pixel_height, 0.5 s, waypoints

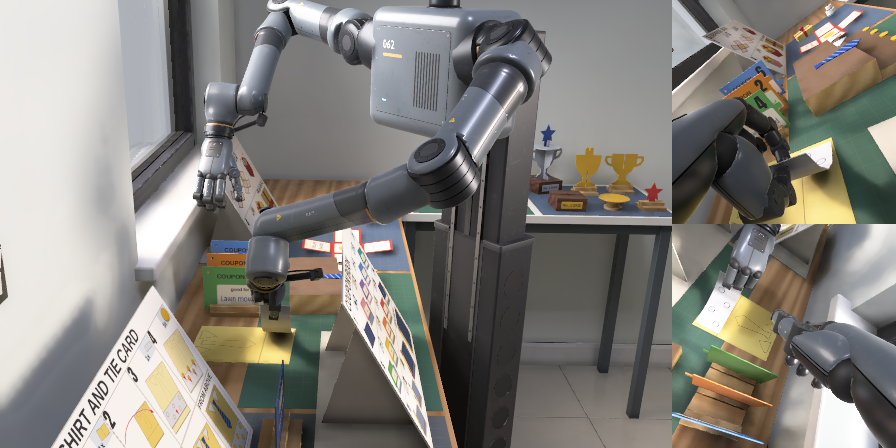R -240 464 1524, 5 97 26, -19 26 -95, 0, tips 67 95 79, 27 81 104, 6 85 111, -16 79 106. L -116 632 1305, 1 98 21, 21 21 -95, 0, tips 17 -38 108, 24 -50 108, 6 -45 63, -14 -43 56. Base. Camera 717, 0 32 95, 100 -1 0

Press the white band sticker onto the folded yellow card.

R224199253t501500500i500500500m500500500r500500499 L273315076500500500501t503491495i499507495m500500500r500500500 B500500500
